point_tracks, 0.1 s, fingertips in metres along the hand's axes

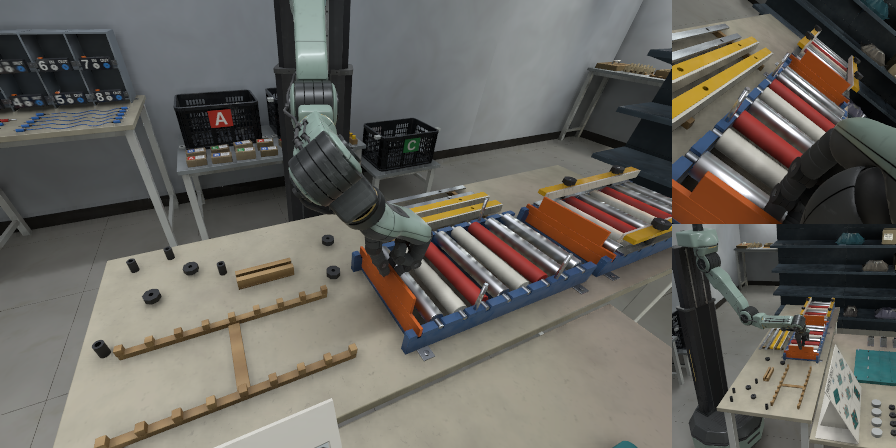R 98 77 550, 2 80 60, 93 -24 29, 0, tips 19 47 148, 30 66 150, 8 66 150, -14 51 67. Base. Camera 487, 2 -81 -59
0: (395.4, 211.3, 0.477)
1: (383.8, 266.9, 0.547)
2: (393.5, 263.8, 0.552)
3 thumb: (0.019, 0.047, 0.148)
4 index: (0.030, 0.066, 0.150)
5 middle: (0.008, 0.066, 0.150)
6 ring: (-0.014, 0.051, 0.067)
base: (0.000, 0.000, 0.000)

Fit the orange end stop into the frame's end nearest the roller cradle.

0: (395.1, 213.1, 0.481)
1: (383.6, 268.2, 0.550)
2: (393.1, 265.1, 0.556)
3 thumb: (0.022, 0.070, 0.139)
4 index: (0.028, 0.054, 0.145)
5 middle: (0.007, 0.055, 0.144)
6 ring: (-0.013, 0.051, 0.068)
